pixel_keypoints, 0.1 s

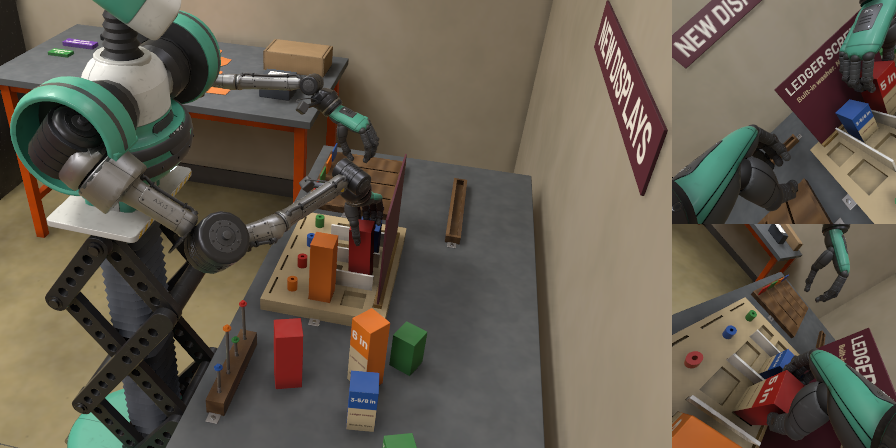R 54 19 1538, 10 86 50, 17 -50 85, 47, tips 15 15 124, 21 77 126, 4 77 126, -13 76 121, -28 72 109. L 59 -175 1736, 17 87 46, -89 -6 45, 28, tips 15 -25 124, 21 -68 125, 4 -68 125, -12 -69 122, -28 -71 110. Base. Camera 1804, 5 -83 -56

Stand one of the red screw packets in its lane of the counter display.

R520445496521522503525504494t500522496i499487498m500492498r500497499l500500500 L514334500514399499528399501t501500500i500500500m500500500r500500500l500500500 B500500500
